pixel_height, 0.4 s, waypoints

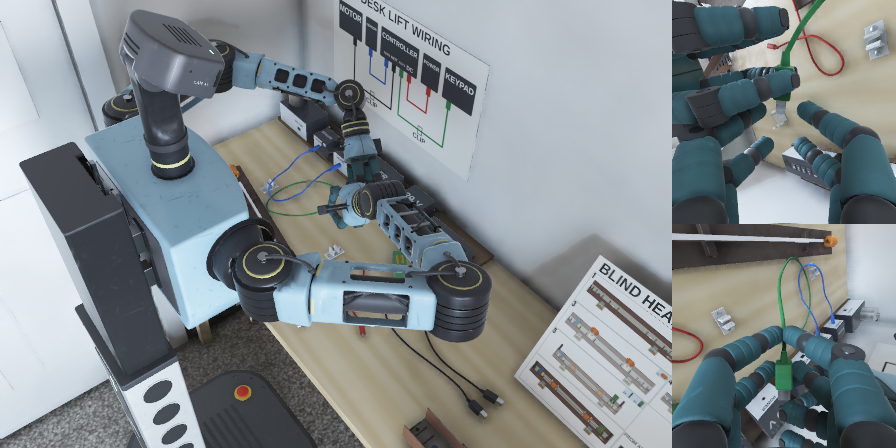R 8 976 989, -35 70 63, -17 -71 69, 0, tips 19 -7 130, 19 6 131, -19 14 132, -19 -14 131. L 66 975 1015, 16 67 -72, -14 74 66, 25, tips 18 19 131, 19 -23 131, -19 -17 131, -19 17 131. Base. Camera 1142, 0 72 69, 100 0 0

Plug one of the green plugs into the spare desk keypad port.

R339206165500500500500t500502499i500496498m500494498r500506498 L367180191501500500496t500500500i500504500m500499500r500500500 B500500500
